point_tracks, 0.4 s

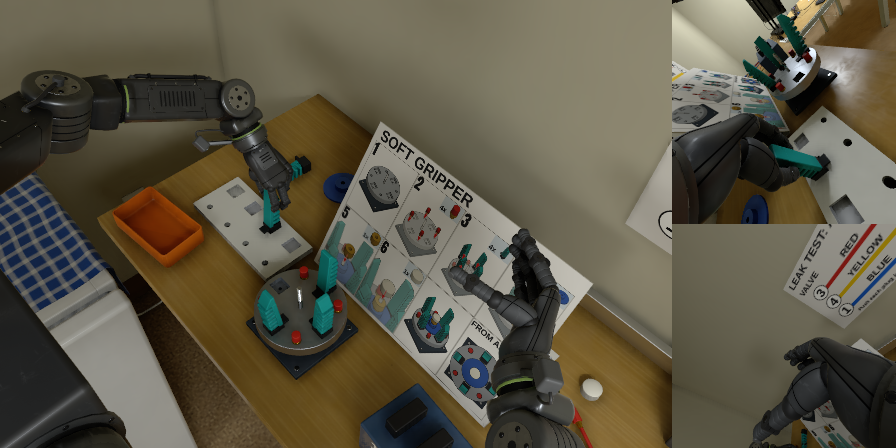R 165 34 683, -55 -75 37, 81 -35 47, 81, tips 13 -10 103, 18 89 104, 3 90 105, -11 90 102, -24 88 86. L -120 -43 1201, 5 59 81, -65 -59 47, 18, tips 13 -24 104, 19 -55 106, 5 -55 105, -8 -34 49, -18 -34 44. Base. Camera 998, 0 -62 -78
0: (568.8, 349.2, 0.638)
1: (456.9, 274.0, 0.659)
2: (523.3, 238.1, 0.707)
3: (0.013, -0.010, 0.103)
4: (0.018, 0.089, 0.104)
5: (0.003, 0.090, 0.105)
6: (-0.011, 0.090, 0.102)
7: (-0.024, 0.088, 0.086)
10: (261.3, 156.1, 1.104)
11: (264.1, 193.7, 1.210)
12: (276.6, 205.5, 1.192)
13: (0.013, -0.024, 0.104)
14: (0.019, -0.055, 0.106)
15: (0.005, -0.055, 0.105)
16: (-0.008, -0.034, 0.049)
17: (-0.018, -0.034, 0.044)
base: (0.000, 0.000, 0.000)

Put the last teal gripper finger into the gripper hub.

0: (568.7, 349.2, 0.638)
1: (456.8, 274.0, 0.659)
2: (523.3, 238.1, 0.707)
10: (260.5, 146.3, 1.054)
11: (263.5, 189.2, 1.156)
12: (274.1, 194.6, 1.148)
13: (0.015, -0.045, 0.096)
14: (0.018, -0.042, 0.101)
15: (0.005, -0.043, 0.100)
16: (-0.009, -0.034, 0.048)
